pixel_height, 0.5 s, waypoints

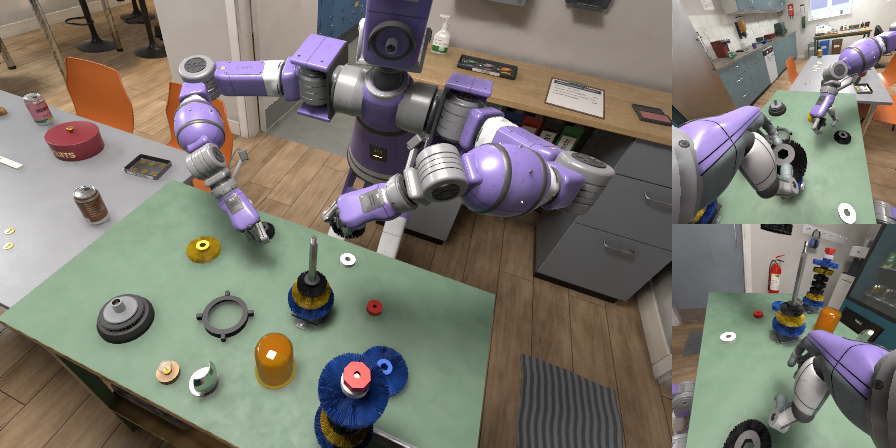R -136 692 660, 35 92 18, 46 0 -89, 30, tips 16 16 107, 16 78 107, 6 44 74, -10 40 66. L 62 500 516, -10 92 38, 97 0 25, 17, tips 17 -24 107, 17 -67 108, 6 -45 63, -10 -43 56. Base. Camera 776, 5 70 71, 100 -8 0

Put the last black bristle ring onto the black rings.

R250223056501465500501t500500500i500500500m500500499r500500500 L315228278500496501485t500494497i502509496m500500500r500500500 B500500500
